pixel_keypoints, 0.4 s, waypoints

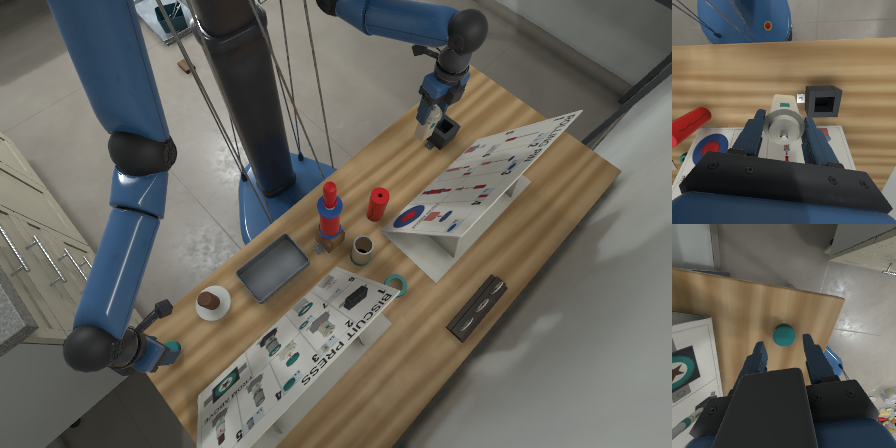R -377 271 731, -2 37 93, -89 -42 15, 52. L 237 -275 842, -3 37 93, 85 -47 22, 51. Base. Camera 842, 2 -37 -93

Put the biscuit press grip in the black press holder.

R295683499339698499312674499 L638257529627306525609323527 B500500500
